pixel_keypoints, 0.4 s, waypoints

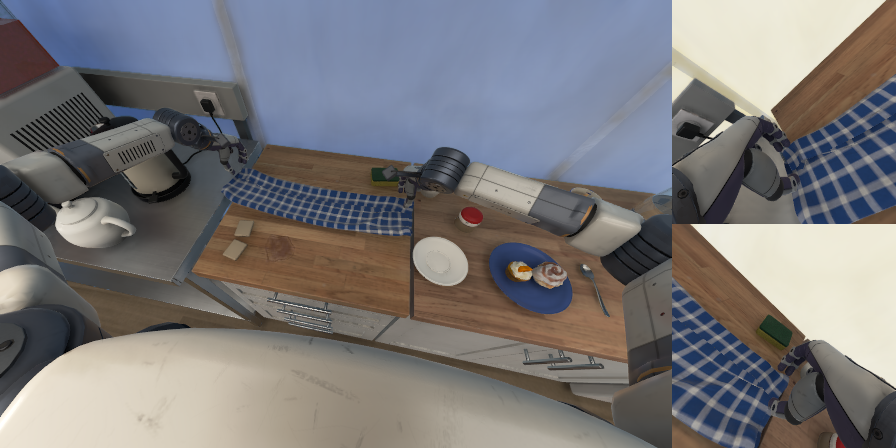R 205 -81 662, 0 56 83, 5 -82 56, 43, tips 15 18 124, 24 75 126, 7 76 125, -10 41 66, -21 39 60. L -328 -195 744, -1 57 82, -32 78 -54, 42, tips 15 -18 124, 23 -75 125, 7 -76 125, -10 -40 66, -22 -39 60. Base. Camera 589, 0 -56 -83

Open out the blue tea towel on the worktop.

R578434487565488493565467485t500500500i500500500m500501500r500500500l500500500 L383383482394440484404421484t500500500i500500500m500500500r500500500l501500499
